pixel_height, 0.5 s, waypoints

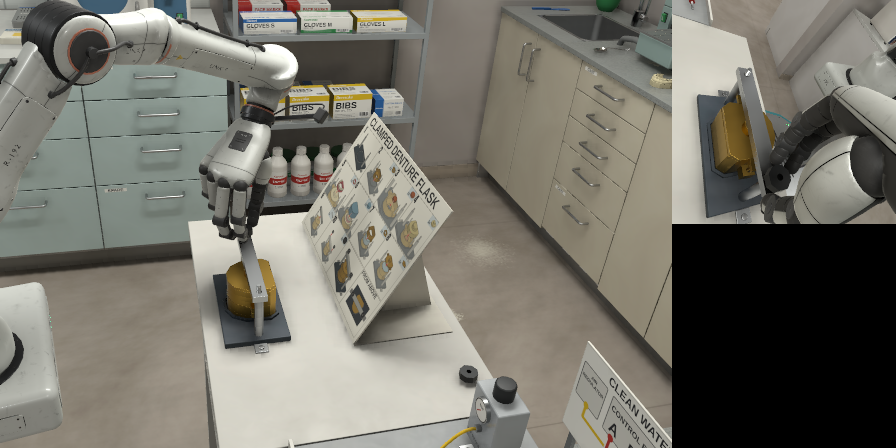R -133 695 1116, -1 100 1, -41 0 -91, 35, tips 21 39 176, 33 94 178, 9 95 178, -14 57 91, -31 56 82. Base. Camera 824, 3 52 85, 100 -6 0

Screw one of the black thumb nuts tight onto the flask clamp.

R243224129500382500499t500500500i500500500m500500500r500500503l501499502 B500500500
